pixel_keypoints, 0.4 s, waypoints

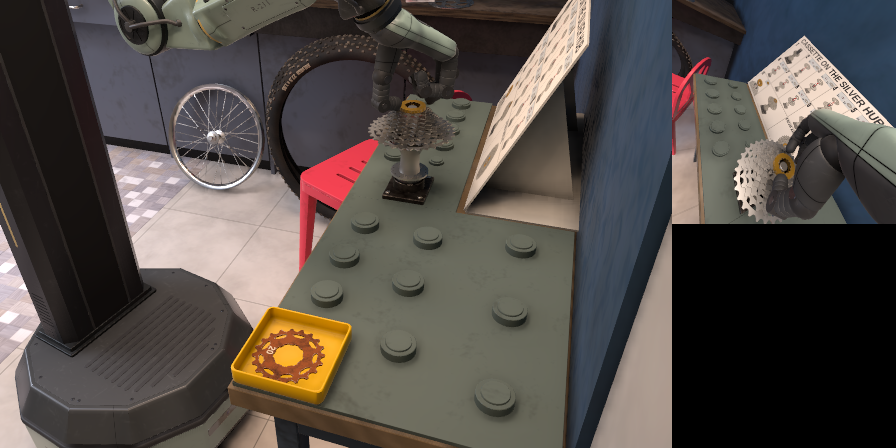R 116 -173 918, 3 82 57, 93 -24 30, 23, tips 22 27 128, 22 86 130, 8 53 90, -13 49 79. Camera 530, -3 -82 -57

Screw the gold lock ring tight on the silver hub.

R579208500570334492581320508t500500500i500500500m500499499r500500500
